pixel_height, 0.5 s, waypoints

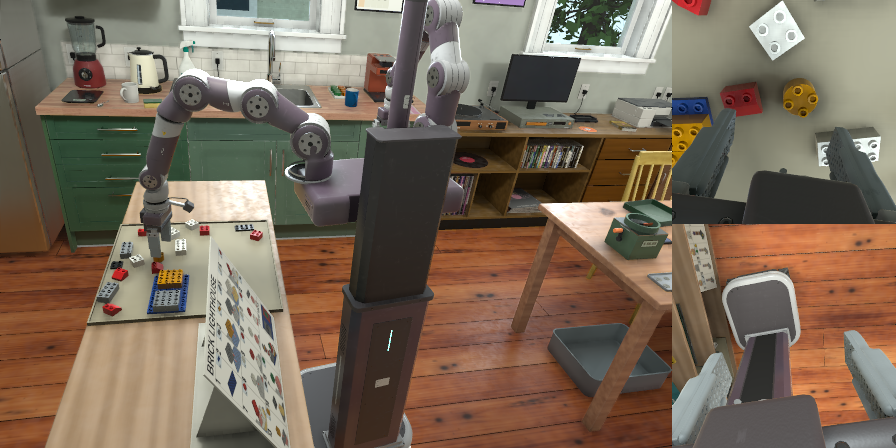R 229 562 1567, 0 100 0, 94 0 33, 94. L -453 799 1199, -1 100 0, 4 0 100, 76. Base. Camera 866, 4 50 87, 100 -8 0

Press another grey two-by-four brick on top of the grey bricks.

R389143303500500500500 L161243069 B497513470
